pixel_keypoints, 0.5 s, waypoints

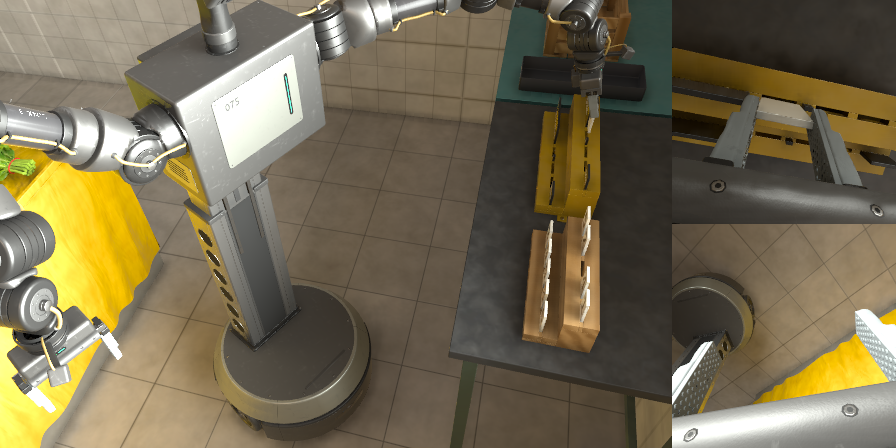R -402 241 923, 8 67 74, -69 58 -44, 110. L 665 -301 1502, 36 69 63, -29 72 -63, 41. Base. Camera 1154, -8 -67 -74

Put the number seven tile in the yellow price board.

R213667500 L750271505754338507754320503 B500500500
